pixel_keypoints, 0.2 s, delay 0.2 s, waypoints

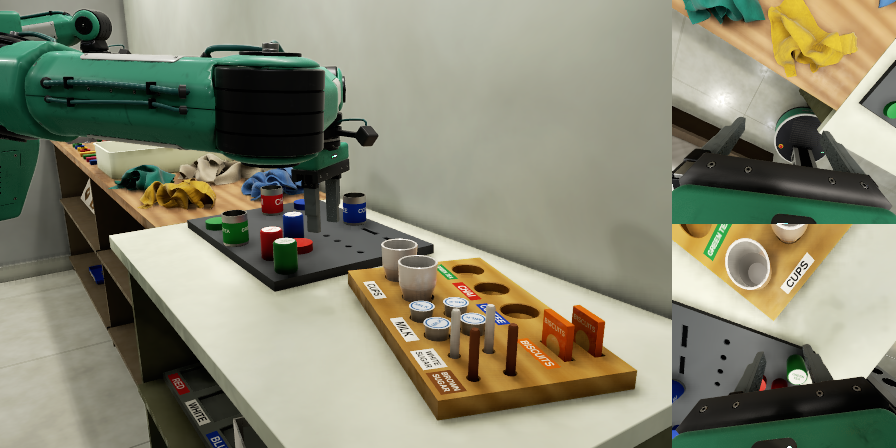R -20 -7 974, 4 96 28, -46 27 -85, 55. L -561 -258 1427, 2 96 28, 79 15 -60, 110. Base. Camera 378, -2 -96 -28

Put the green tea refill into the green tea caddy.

R445396524460492523437510524 L262263500284341500254338500 B500500500
